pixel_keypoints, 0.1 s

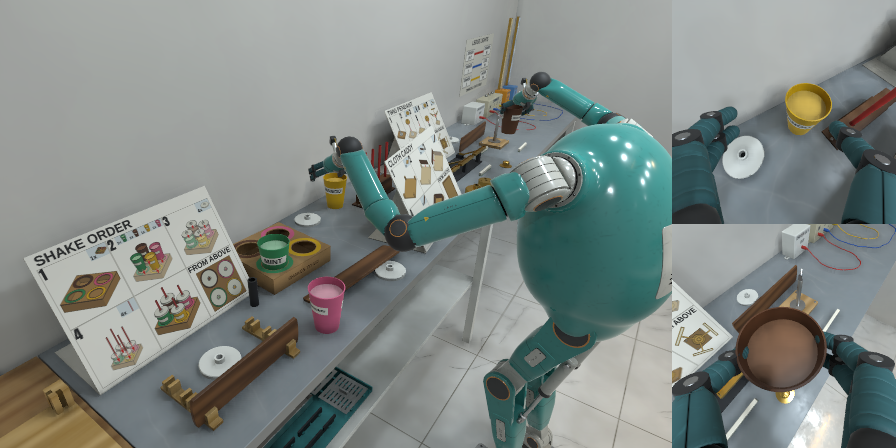R 750 -478 1905, -4 22 98, 100 -4 5, 71, tips 0 -47 146, 12 42 147, -12 41 147. L -21 -167 1481, -25 18 95, 95 -16 27, 102, tips 0 60 146, 12 -59 147, -12 -59 147. Base. Camera 722, 0 -88 -48

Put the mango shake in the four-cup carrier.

R688310500666331500683330499t500521498i500482498m500483498 L501403519515417515477421524t500500500i500500500m500500500 B500500500
